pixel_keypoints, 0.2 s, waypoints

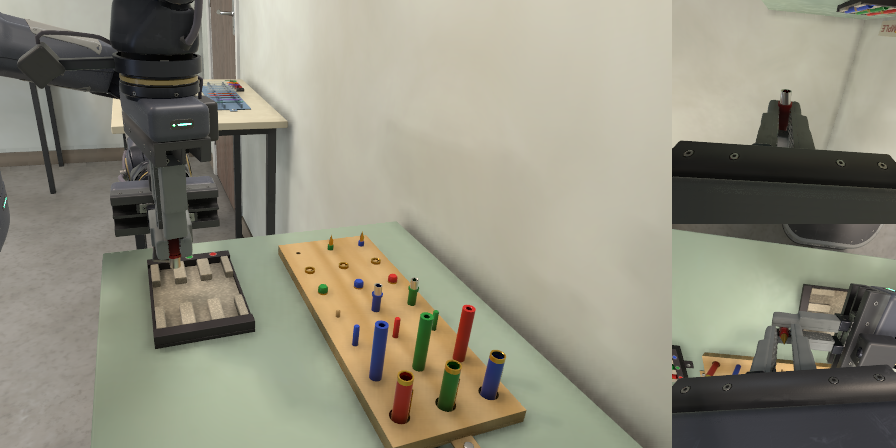R -157 -4 484, -7 90 43, -54 -39 75, 15. L -158 19 492, 35 42 -83, 93 -10 34, 10. Base. Camera 374, 6 -90 -43

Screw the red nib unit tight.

R326303499340501503331484494 L329458500349526497327529504 B500500500
